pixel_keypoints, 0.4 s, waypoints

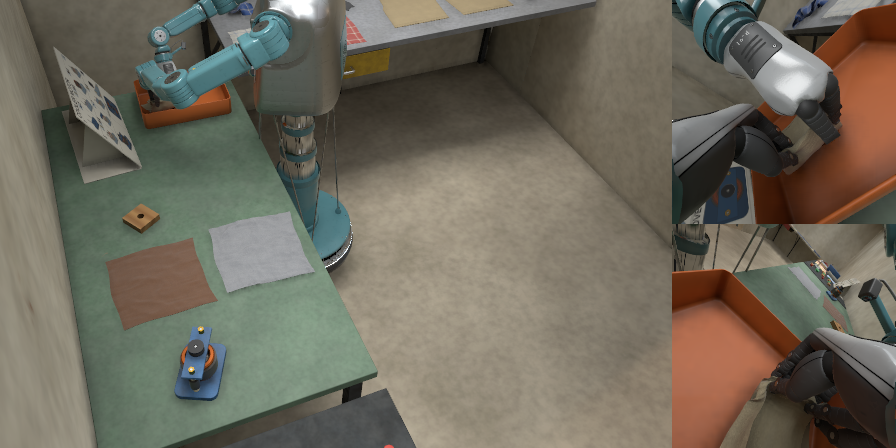R -584 -462 2391, -3 68 73, 37 69 -62, 0, tips 14 33 125, 21 47 125, 4 48 126. L -654 -445 2371, -3 68 73, 37 69 -62, 0, tips 17 -37 124, 22 -51 126, 4 -49 124. Base. Camera 1512, 3 -68 -73

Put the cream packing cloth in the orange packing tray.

R338280502343320501343323503t509552468i495467478m502482489 L317286502323329502322325502t507454469i495536477m502515491 B500500500
